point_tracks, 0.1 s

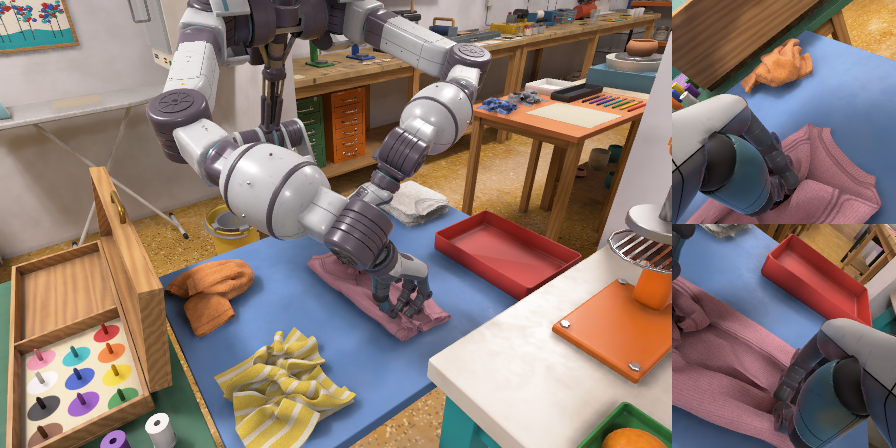R 117 171 803, -1 87 48, 84 -25 48, 1, tips 23 53 147, 30 73 151, 6 77 151. L 36 61 944, 4 85 52, 89 -26 36, 0, tips 12 -61 148, 31 -61 153, 6 -73 157. Base. Camera 585, -5 -86 -51
0: (400.4, 259.4, 0.745)
1: (390.8, 312.7, 0.798)
2: (399.1, 308.8, 0.808)
3: (0.023, 0.053, 0.147)
4: (0.030, 0.073, 0.151)
5: (0.006, 0.077, 0.151)
10: (349.5, 203.8, 0.882)
11: (354.6, 248.6, 0.948)
12: (346.9, 251.1, 0.940)
13: (0.012, -0.061, 0.148)
14: (0.031, -0.061, 0.153)
15: (0.006, -0.073, 0.157)
base: (0.000, 0.000, 0.000)

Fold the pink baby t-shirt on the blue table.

0: (401.7, 259.2, 0.747)
1: (392.1, 312.3, 0.801)
2: (400.0, 308.7, 0.810)
3: (0.025, 0.068, 0.142)
4: (0.029, 0.060, 0.147)
5: (0.006, 0.070, 0.150)
10: (349.6, 203.8, 0.882)
11: (354.6, 248.6, 0.948)
12: (346.9, 251.1, 0.941)
13: (0.025, -0.083, 0.138)
14: (0.029, -0.044, 0.144)
15: (0.006, -0.055, 0.149)
